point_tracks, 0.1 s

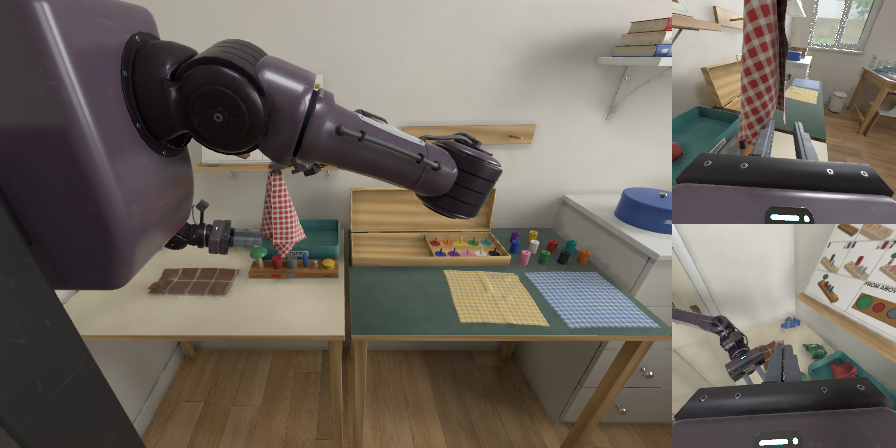R -154 -155 820, -85 13 51, 41 -44 80, 2. L -224 40 871, 96 6 27, 21 47 -86, 26. Base. Camera 1482, -2 -88 -48
0: (314.1, 153.5, 0.760)
1: (275.0, 165.9, 0.812)
2: (279.6, 163.5, 0.829)
10: (210.4, 234.9, 0.838)
11: (255.8, 241.4, 0.851)
12: (255.9, 233.1, 0.891)
base: (0.000, 0.000, 0.000)

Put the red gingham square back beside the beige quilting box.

0: (314.5, 153.6, 0.760)
1: (275.5, 165.9, 0.813)
2: (279.9, 163.6, 0.830)
10: (222.9, 235.5, 0.847)
11: (267.6, 241.4, 0.862)
12: (267.2, 234.2, 0.897)
